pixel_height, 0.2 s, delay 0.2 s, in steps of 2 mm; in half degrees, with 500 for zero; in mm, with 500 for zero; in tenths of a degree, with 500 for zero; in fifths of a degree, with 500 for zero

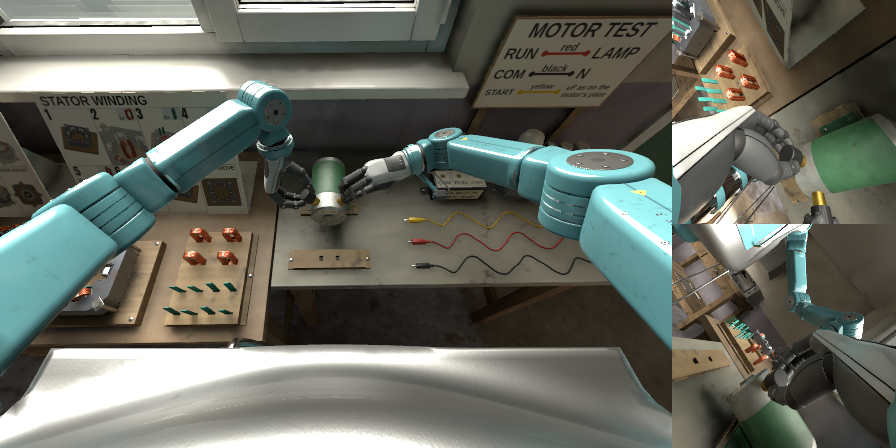R 36 508 372, -64 77 -1, -72 -61 -34, 20, tips 15 29 124, 24 65 125, 6 64 125. L -70 507 370, 65 76 0, 72 -61 34, 19, tips 16 -31 124, 24 -65 125, 6 -64 125. Base. Head 0 60. Camera 1417, 0 87 50, 100 0 0

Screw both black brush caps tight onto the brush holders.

R351193455441571500485t502523493i498489497m500489496 L304194455561571501485t502476490i498515495m500513494 E501499
